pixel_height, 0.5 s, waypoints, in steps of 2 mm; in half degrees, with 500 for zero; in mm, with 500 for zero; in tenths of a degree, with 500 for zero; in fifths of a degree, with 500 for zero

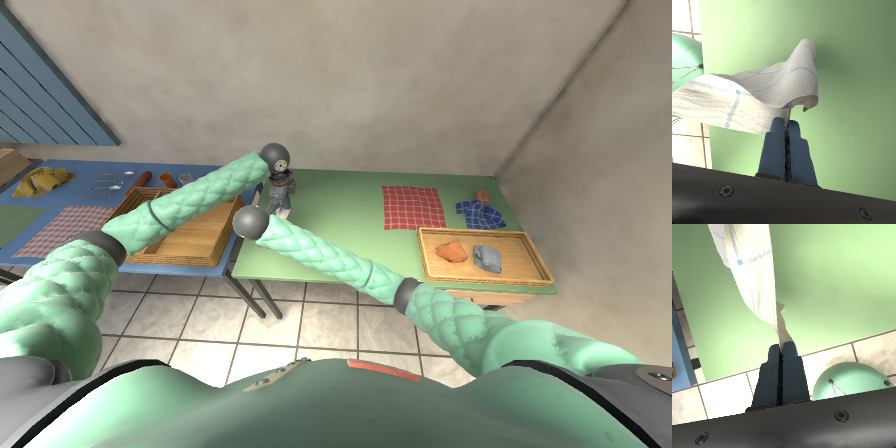R -199 636 421, 5 93 37, 99 0 -13, 2. L -180 621 563, 0 100 0, 17 0 99, 2. Base. Head 0 52. Camera 1667, 0 79 61, 100 0 0

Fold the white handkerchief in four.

R273230515498498500498 L283197522501499500498 B500500500 E501500
